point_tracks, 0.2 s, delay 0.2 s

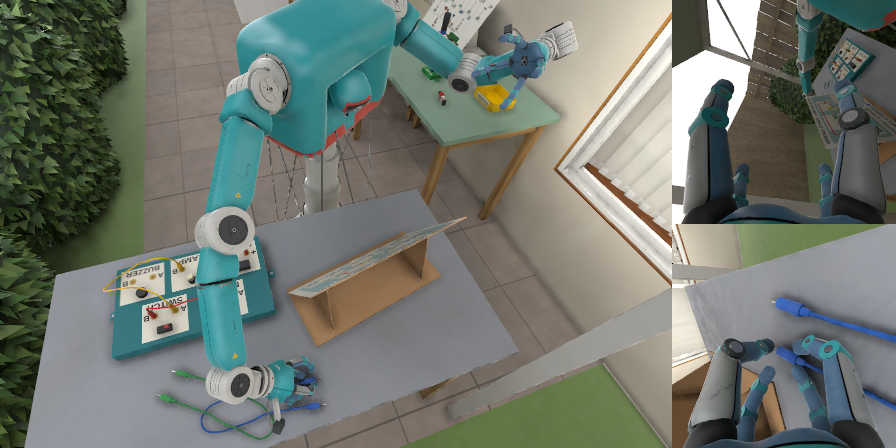R -70 372 793, 63 32 71, -70 -17 70, 32, tips 0 -23 123, 22 0 123, 0 22 123, -24 0 123. L 379 -338 751, -79 52 -33, -54 -35 77, 126, tips 0 73 123, 73 0 123, 0 -73 123, -73 0 123. Base. Camera 880, 3 -60 -80
0: (266.6, 380.1, 0.708)
1: (312.8, 384.8, 0.775)
2: (299.0, 374.1, 0.811)
3: (0.000, -0.023, 0.123)
4: (0.022, 0.000, 0.123)
5: (0.000, 0.022, 0.123)
6: (-0.024, 0.000, 0.123)
10: (534.8, 54.2, 0.790)
11: (475.0, 72.7, 0.807)
12: (535.4, 73.0, 0.695)
13: (0.000, 0.073, 0.123)
14: (0.073, 0.000, 0.123)
15: (0.000, -0.073, 0.123)
16: (-0.073, 0.000, 0.123)
base: (0.000, 0.000, 0.000)

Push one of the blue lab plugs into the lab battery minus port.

0: (267.7, 379.0, 0.714)
1: (311.8, 382.4, 0.785)
2: (301.2, 374.2, 0.813)
3: (0.000, -0.017, 0.123)
4: (0.015, 0.000, 0.123)
5: (0.000, 0.015, 0.123)
6: (-0.017, 0.000, 0.123)
10: (535.0, 54.3, 0.790)
11: (475.1, 72.9, 0.807)
12: (535.6, 73.1, 0.695)
